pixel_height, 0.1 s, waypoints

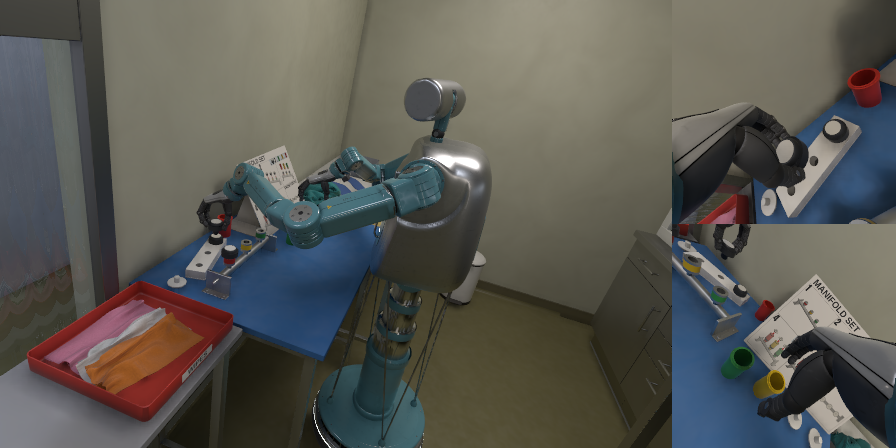R 9 556 1396, -5 100 1, -99 -5 15, 75, tips 15 2 124, 21 92 125, 4 92 125. L -289 583 1130, -2 100 0, 96 2 -27, 42, tips 15 -15 124, 21 -73 125, 4 -71 125. Base. Camera 724, 7 41 91, 98 -17 0

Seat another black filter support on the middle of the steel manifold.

R312200168500500500500t500500500i500500500m500500500 L224221155500500500485t501479496i499513497m501507498 B500499500
